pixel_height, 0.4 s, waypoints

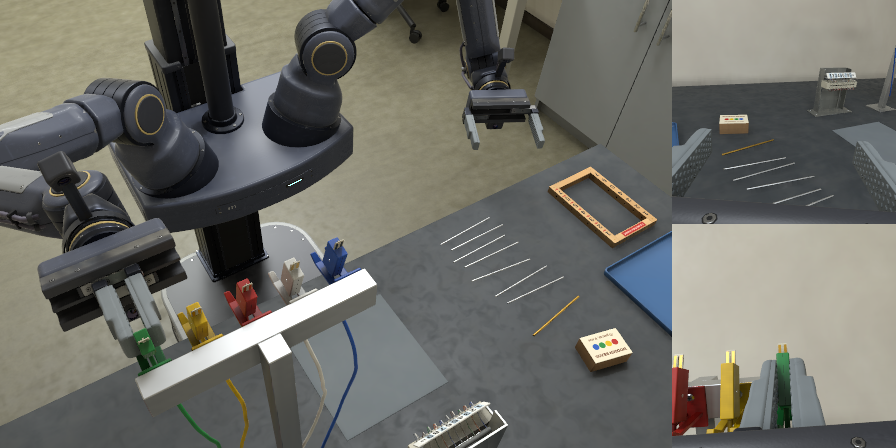R -150 406 249, 49 -29 -82, -86 0 -51, 9. L 318 760 878, 4 7 -100, -100 -1 -4, 110. Base. Camera 936, 0 75 66, 100 0 0

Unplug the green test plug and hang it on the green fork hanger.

R141338526500500500491 L506140176500500500500 B500500500
